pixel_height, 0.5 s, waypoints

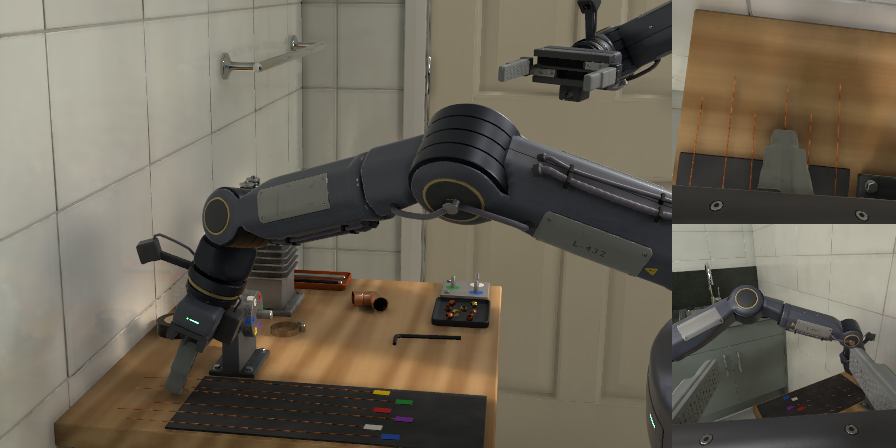R 278 126 1328, -59 7 -80, -81 -4 59, 110. L -193 474 1134, -38 93 5, 15 0 99, 0. Camera 491, 0 24 97, 100 0 0

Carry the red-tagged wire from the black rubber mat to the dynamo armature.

R547076366500500500500 L196328083500500501500
